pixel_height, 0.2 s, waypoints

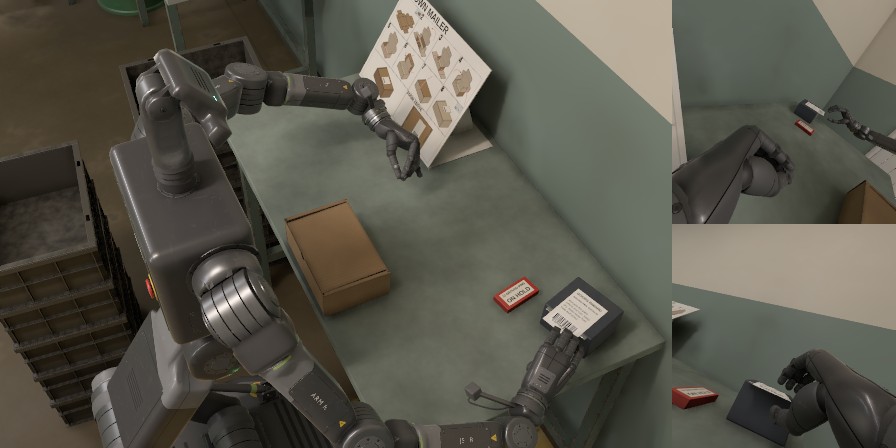R 394 1333 829, 42 44 79, 36 -88 30, 31, tips 15 24 124, 21 70 126, 4 70 125, -12 70 121, -28 73 109. L 117 1298 1273, -7 47 -88, -100 0 7, 0, tips 15 -41 124, 21 -51 126, 4 -50 125, -12 -51 122, -28 -90 109. Base. Camera 1415, -2 76 65, 100 3 0

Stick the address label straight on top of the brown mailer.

R558327076500500500499t500500500i500500500l500500500 L401172117500499500500t501497499i499503499m500501500r500500500l500500500 B500500500
